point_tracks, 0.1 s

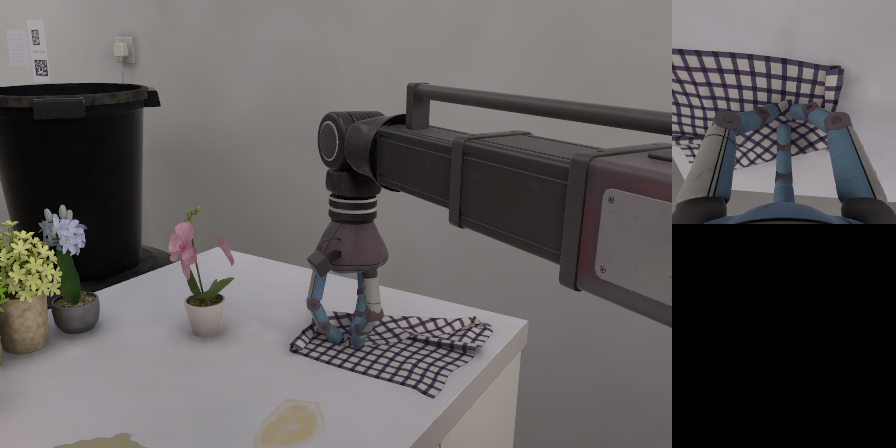R 17 139 852, -2 97 23, -56 -20 80, 18, tips 0 -17 146, 14 8 147, -15 9 146. Camera 1367, 0 -96 -28
0: (350.9, 240.6, 0.824)
1: (357.2, 335.7, 0.837)
2: (340.2, 326.0, 0.867)
3: (0.000, -0.017, 0.146)
4: (0.014, 0.008, 0.147)
5: (-0.015, 0.009, 0.146)

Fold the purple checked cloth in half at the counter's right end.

0: (353.6, 239.6, 0.828)
1: (357.1, 333.7, 0.843)
2: (343.3, 325.8, 0.867)
3: (0.000, -0.013, 0.146)
4: (0.010, 0.006, 0.147)
5: (-0.012, 0.007, 0.147)
